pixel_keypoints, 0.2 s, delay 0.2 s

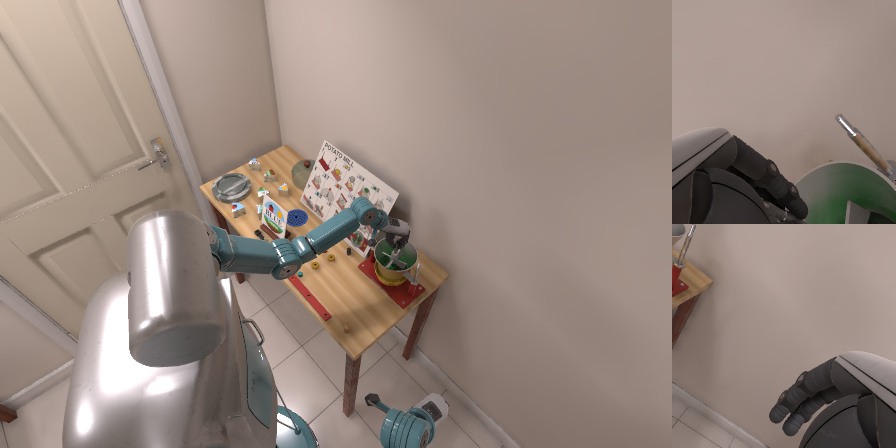R 191 436 844, -3 65 76, 84 -40 38, 40, tips 16 20 124, 24 75 125, 7 75 125. L 204 70 1272, 8 62 78, -97 22 -7, 0, tips 15 -38 124, 23 -54 125, 6 -52 126. Base. Camera 1211, 0 -66 -75

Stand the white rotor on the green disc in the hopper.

R596766500t500500500i500500500m500500500 L561500506557532506560531505t499491497i499505498m500505498 B500500500
